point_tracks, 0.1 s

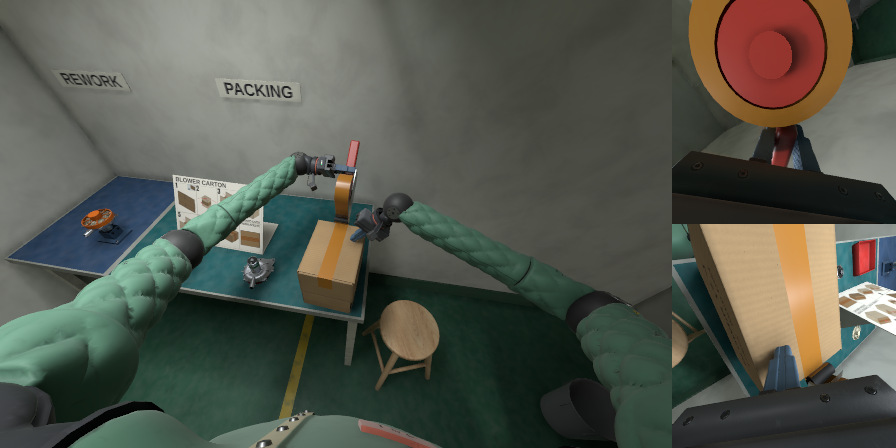R 64 48 852, -56 46 69, -79 -54 -28, 0. L 62 -193 887, 97 18 -17, 16 7 98, 22. Base. Head 5 46. Camera 876, 0 -69 -72
0: (376.6, 220.7, 0.769)
1: (355.5, 238.2, 0.854)
2: (351.1, 235.2, 0.849)
10: (320.5, 165.9, 0.908)
11: (352.5, 171.9, 0.908)
12: (351.4, 168.7, 0.866)
base: (0.000, 0.000, 0.000)
head: (0.082, 0.799)

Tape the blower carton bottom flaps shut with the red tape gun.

0: (376.2, 221.5, 0.773)
1: (355.5, 239.0, 0.858)
2: (351.1, 236.0, 0.852)
10: (323.3, 166.8, 0.945)
11: (353.7, 172.1, 0.936)
12: (353.5, 169.8, 0.916)
